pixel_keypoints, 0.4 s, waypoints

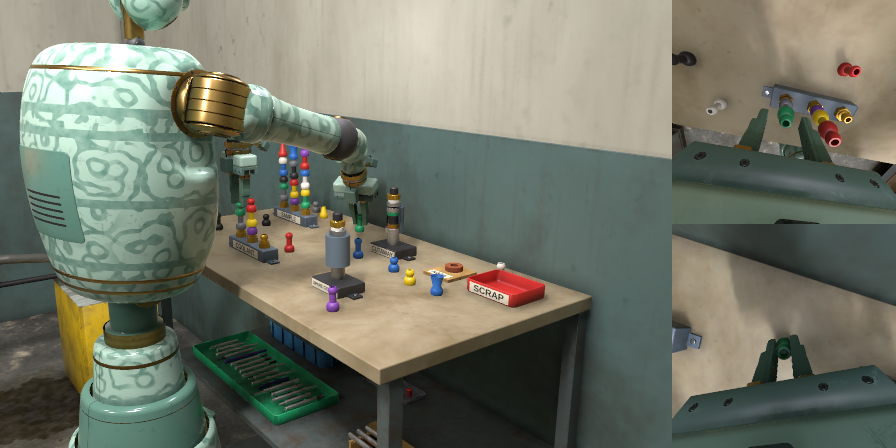R 66 -12 1830, 14 84 53, 91 9 -39, 18. L -243 -60 1715, -1 97 25, 57 21 -79, 44. Base. Camera 1347, -1 -97 -25

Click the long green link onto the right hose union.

R500417469499477469510478473 L408380525416452525404446525 B500500500
